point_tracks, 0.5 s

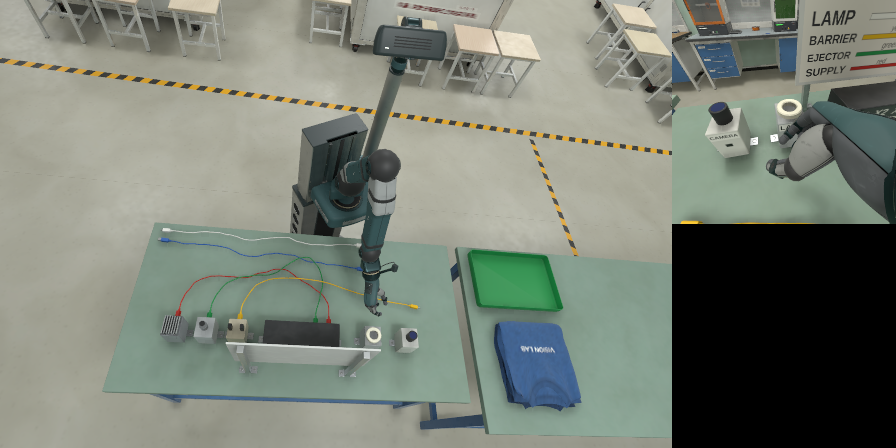R 174 317 1376, 49 62 62, -51 77 -38, 17, tips 15 25 124, 15 70 125, 6 43 74. Base. Camera 2248, 14 -50 -85
0: (367.4, 290.8, 1.302)
1: (383.4, 302.7, 1.383)
2: (378.9, 311.1, 1.369)
3: (0.015, 0.025, 0.124)
4: (0.015, 0.070, 0.125)
5: (0.006, 0.043, 0.074)
base: (0.000, 0.000, 0.000)

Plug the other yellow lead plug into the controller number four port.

0: (384.9, 287.7, 1.376)
1: (400.5, 296.0, 1.460)
2: (398.3, 304.7, 1.444)
3: (0.015, 0.024, 0.124)
4: (0.015, 0.069, 0.125)
5: (0.006, 0.043, 0.073)
